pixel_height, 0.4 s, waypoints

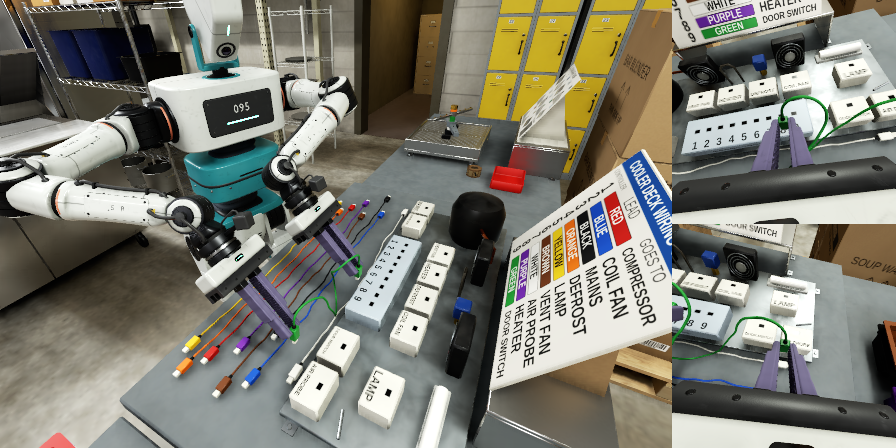R -101 470 379, 59 74 -32, -45 -4 -89, 15. L 24 474 541, 59 75 -30, -51 5 -86, 15. Base. Camera 599, -2 55 83, 100 3 0

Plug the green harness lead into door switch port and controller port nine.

R288327130501505493486 L368285098492496497485
